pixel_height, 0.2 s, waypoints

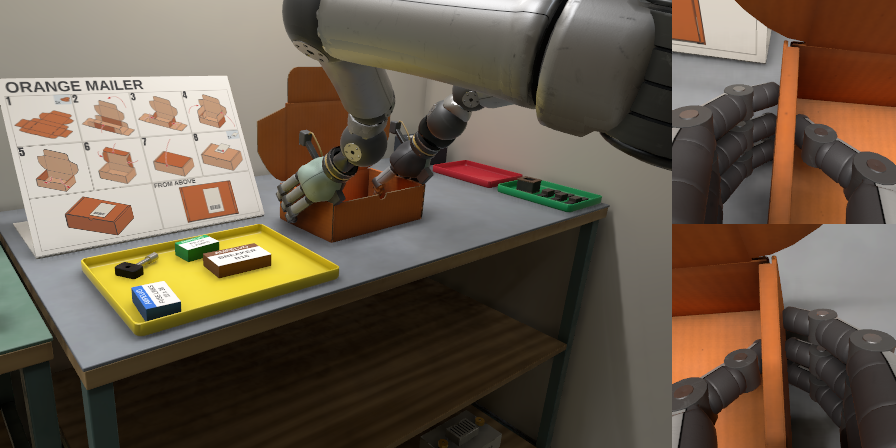R 122 333 1186, -42 76 49, 76 1 65, 4, tips 0 -15 143, 23 7 146, 0 7 146, -23 7 146. L -64 327 1029, -50 66 56, 74 0 67, 3, tips 0 11 144, 23 -10 146, 0 -11 146, -23 -11 146. Base. Camera 367, 2 33 94, 100 -5 0

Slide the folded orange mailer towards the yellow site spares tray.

R383189035500500500499t500499500i500501501m500501501r500501501 L295205040500500500499t500501500i500499501m500499501r500499501 B500500500
